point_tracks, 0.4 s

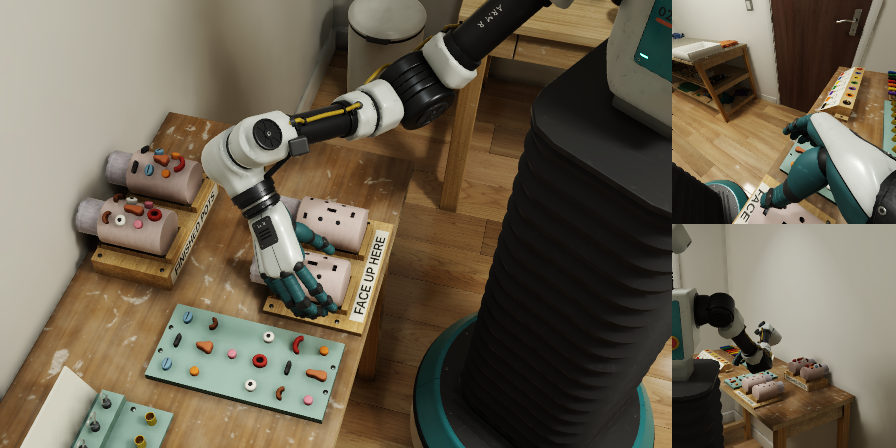R -13 77 1168, 63 50 60, -1 78 -63, 90, tips 15 -5 124, 21 99 126, 4 100 125, -13 100 122, -27 98 106. Base. Camera 1107, 1 -62 -78
0: (270.8, 235.7, 1.096)
1: (326.8, 246.1, 1.203)
2: (325.4, 307.5, 1.133)
3: (0.015, -0.005, 0.124)
4: (0.021, 0.099, 0.126)
5: (0.004, 0.100, 0.125)
6: (-0.013, 0.100, 0.122)
7: (-0.027, 0.098, 0.106)
base: (0.000, 0.000, 0.000)

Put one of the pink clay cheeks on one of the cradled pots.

0: (270.7, 234.4, 1.097)
1: (326.7, 244.9, 1.204)
2: (325.1, 306.2, 1.134)
7: (-0.027, 0.099, 0.105)
base: (0.008, 0.040, 0.138)
